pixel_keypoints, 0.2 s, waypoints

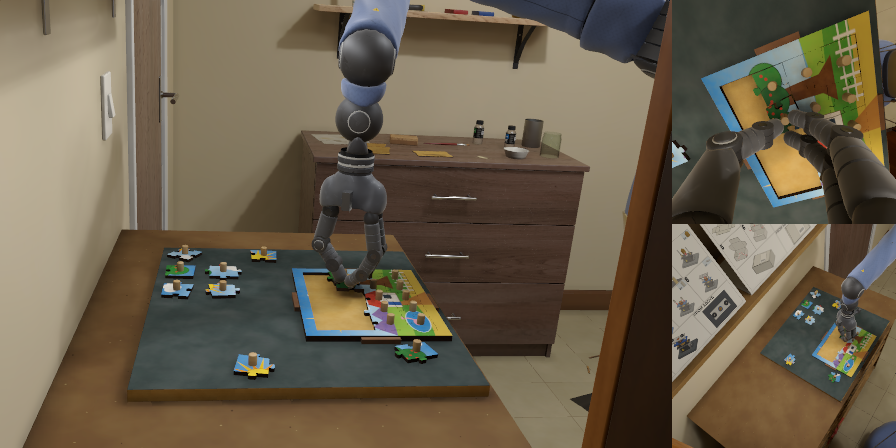R 19 82 1233, -7 95 30, 96 14 -23, 2, tips 0 -12 177, 15 14 179, -15 11 178. Base. Camera 510, 7 -95 -30

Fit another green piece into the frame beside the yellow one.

R515472501506570500515574501t500503499i500496499m500500500 B500500500
